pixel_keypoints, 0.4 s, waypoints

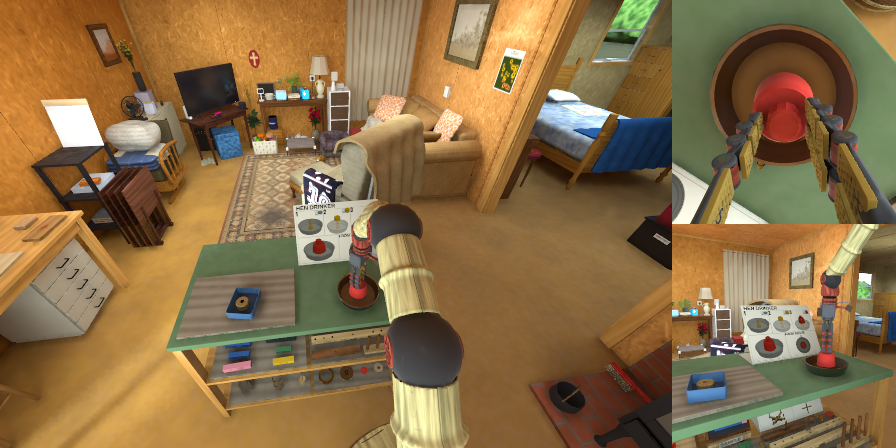R 98 235 1141, 0 78 63, -61 50 -62, 43. Camera 1010, 0 -78 -63

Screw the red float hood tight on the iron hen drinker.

R523551499520572504524590495
